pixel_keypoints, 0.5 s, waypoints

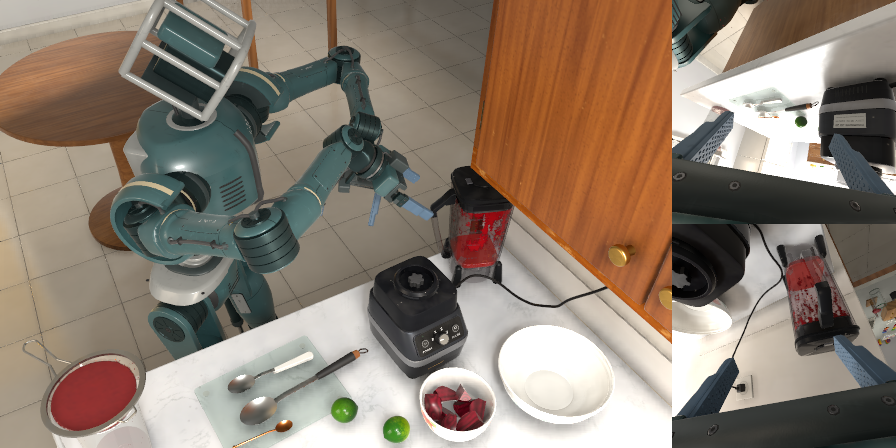R 170 -60 1332, 75 43 50, -12 -66 74, 110. L 22 -19 1484, -21 98 -6, 96 20 -19, 110. Base. Camera 1165, -3 -74 -67

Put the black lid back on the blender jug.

R540415500589487501575427500 L492466482500551463447528471 B500500500
